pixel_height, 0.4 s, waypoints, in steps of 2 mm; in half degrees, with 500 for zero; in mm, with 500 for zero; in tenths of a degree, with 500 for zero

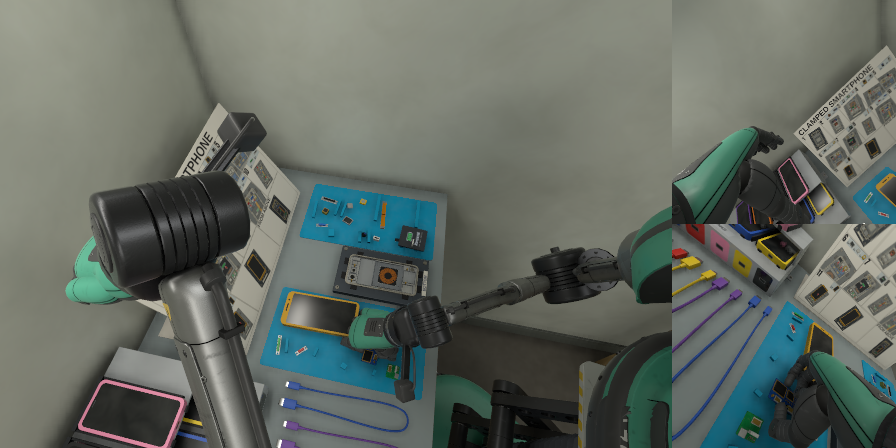R 64 761 193, 16 99 -4, -94 16 29, 14, tips 18 26 106, 17 66 108, 7 43 70, -10 40 62, -21 39 56. L -181 364 161, 0 100 0, 94 0 -35, 96, tips 15 12 123, 21 -106 124, 4 -106 125, -13 -107 122, -28 -104 102. Base. Camera 1617, -1 84 55, 100 1 0

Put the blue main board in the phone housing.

R370338443500500500497t500501499i501496499m500500497r500500499l501501499 L167285627500500500500 B501500500
